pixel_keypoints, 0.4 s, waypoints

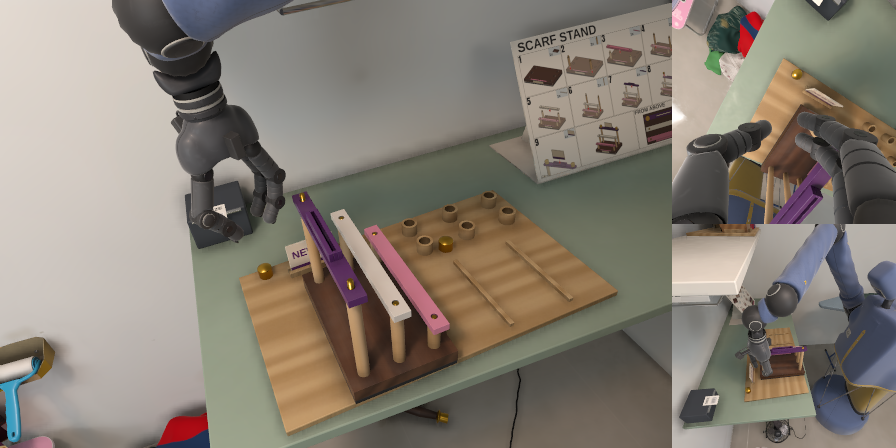R -130 -8 685, 18 74 64, 67 -57 48, 32, tips 0 -28 176, 15 27 178, -15 27 178. Base. Camera 607, -12 -78 -62

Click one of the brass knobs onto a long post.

R411461718416553694428527699t500500500i500499500m500501500 B500500500
